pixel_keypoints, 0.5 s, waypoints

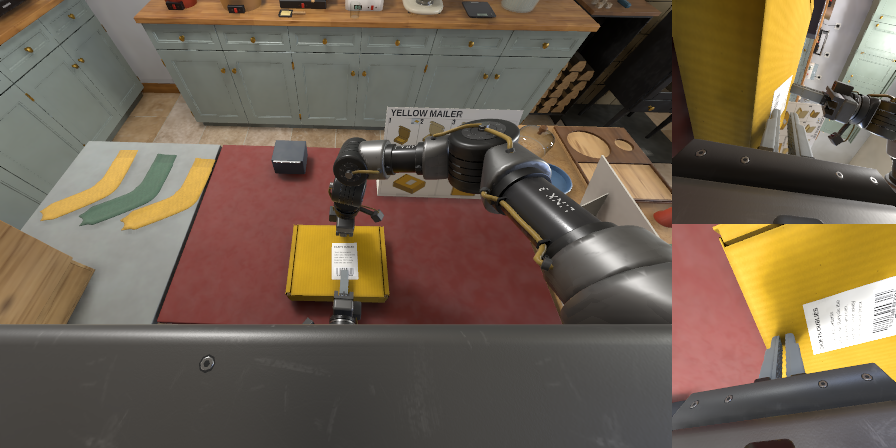R 23 22 769, -4 50 87, -7 86 -50, 7. L 23 146 690, 6 -72 69, 1 -69 -73, 12. Base. Head 0 60. Camera 755, 0 -50 -87

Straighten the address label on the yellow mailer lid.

R510479507508503509507518503 L499641506502571502502584510 B500500500 E500500
